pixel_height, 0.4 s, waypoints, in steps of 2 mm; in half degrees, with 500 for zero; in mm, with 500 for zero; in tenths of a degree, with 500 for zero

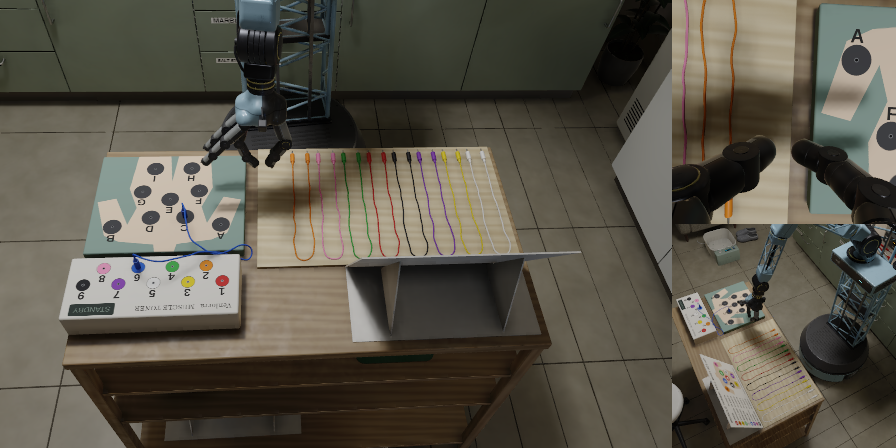R -113 1037 967, -1 97 -26, -100 -2 -6, 12, tips 0 -19 176, 30 125 157, 0 16 178, -30 125 156. Base. Camera 1970, 5 80 60, 100 -6 0

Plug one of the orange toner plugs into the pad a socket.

R295146451526500500500t500500499i500501500m500501499r500500500 B500500500
